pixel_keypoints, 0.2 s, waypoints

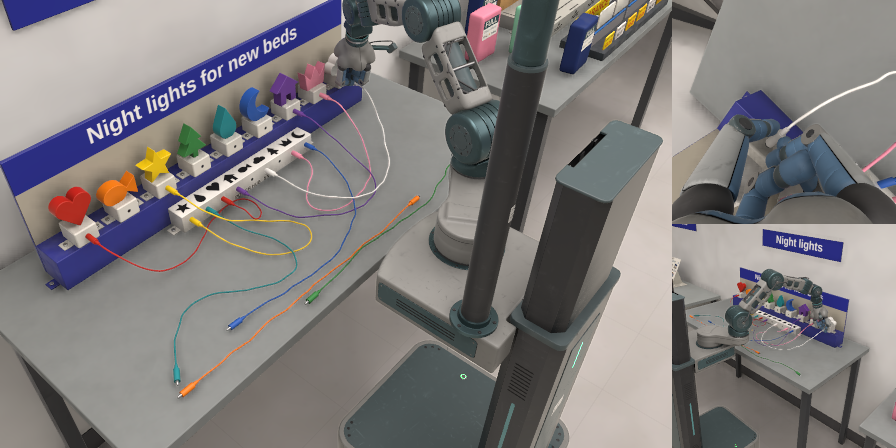R 42 -391 1840, -7 52 85, -68 60 -42, 3, tips 0 -21 159, -16 0 128, 0 1 145, 22 0 96. Base. Camera 1056, 0 -74 -67

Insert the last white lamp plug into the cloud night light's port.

R517241501515287500511290502t500511495i498500499m500490492r501500502 B500500500
